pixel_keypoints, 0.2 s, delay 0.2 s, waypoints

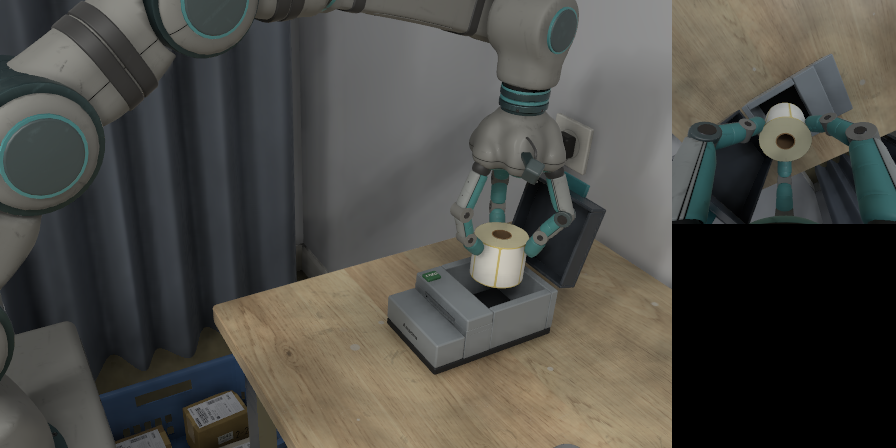R 225 16 1000, -3 88 47, -84 -28 47, 64, tips 0 -39 178, 37 22 178, -37 22 178. Camera 668, 0 -86 -51

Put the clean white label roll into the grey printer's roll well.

R672445526685575529637551522t500524490i469484485m532483485
